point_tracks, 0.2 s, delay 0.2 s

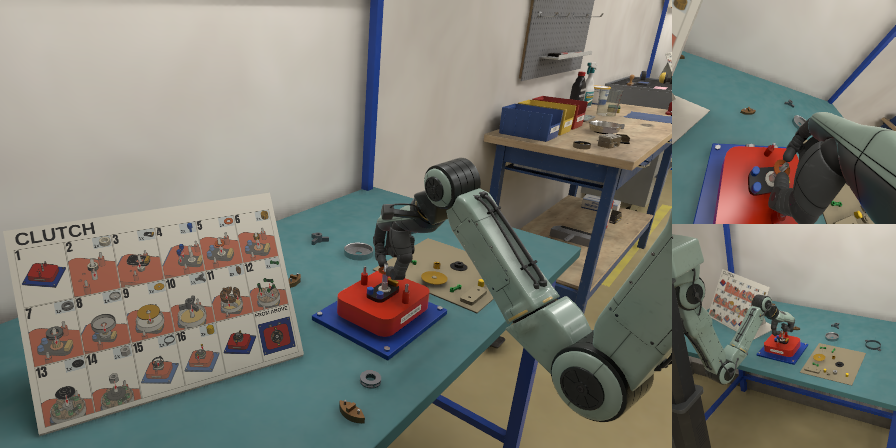R 100 94 1012, -14 91 38, -28 -41 87, 10, tips 23 35 129, 24 75 131, 8 53 78, -13 51 69. Base. Camera 587, 3 -92 -39
0: (397.4, 214.5, 0.966)
1: (388.8, 274.4, 0.999)
2: (383.2, 267.0, 1.025)
3: (0.023, 0.035, 0.129)
4: (0.024, 0.075, 0.131)
5: (0.008, 0.053, 0.078)
6: (-0.013, 0.051, 0.069)
base: (0.000, 0.000, 0.000)

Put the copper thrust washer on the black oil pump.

0: (396.4, 231.4, 0.979)
1: (386.9, 288.6, 1.017)
2: (383.3, 283.4, 1.034)
3: (0.023, 0.037, 0.127)
4: (0.025, 0.070, 0.129)
5: (0.008, 0.053, 0.079)
